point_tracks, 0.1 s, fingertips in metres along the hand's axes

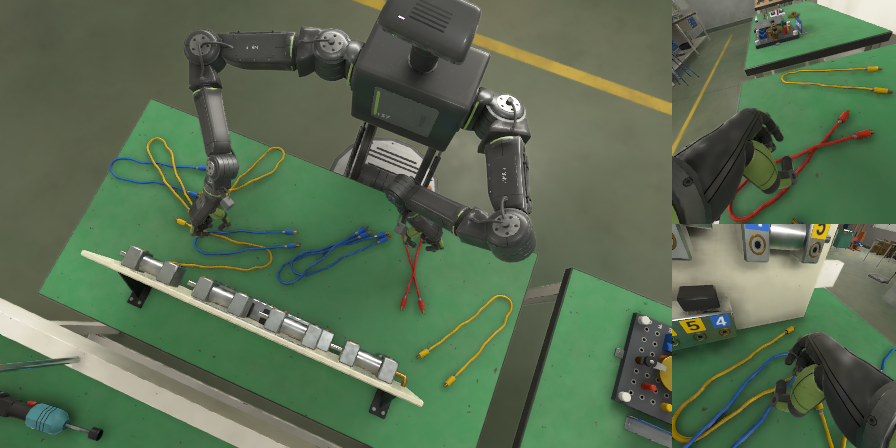R -341 25 1228, 18 60 78, -91 39 -9, 14, tips 17 27 106, 17 68 107, 6 43 74, -10 41 66, -21 39 59. L 236 69 1221, -12 60 79, -97 -24 3, 14, tips 17 -26 107, 17 -68 108, 6 -43 74, -10 -41 66, -21 -39 60. Base. Camera 2110, 0 -24 -97
0: (196.2, 205.1, 1.135)
1: (220.2, 229.4, 1.230)
2: (209.0, 234.1, 1.227)
3 thumb: (0.017, 0.027, 0.106)
4 index: (0.017, 0.068, 0.107)
5 middle: (0.006, 0.043, 0.074)
6 ring: (-0.010, 0.041, 0.066)
7 little: (-0.021, 0.039, 0.059)
10: (431.5, 221.9, 1.126)
11: (412.8, 246.0, 1.222)
12: (424.7, 249.0, 1.221)
13 thumb: (0.017, -0.026, 0.107)
14 index: (0.017, -0.068, 0.108)
15 middle: (0.006, -0.043, 0.074)
16 ring: (-0.010, -0.041, 0.066)
17 little: (-0.021, -0.039, 0.060)
base: (0.000, 0.000, 0.000)

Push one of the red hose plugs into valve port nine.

0: (196.3, 205.3, 1.134)
1: (220.3, 229.5, 1.230)
2: (209.1, 234.2, 1.227)
4 index: (0.017, 0.069, 0.107)
10: (428.7, 239.8, 1.103)
11: (407.5, 261.9, 1.198)
12: (419.6, 265.5, 1.198)
13 thumb: (0.017, -0.025, 0.107)
14 index: (0.017, -0.068, 0.107)
16 ring: (-0.010, -0.041, 0.065)
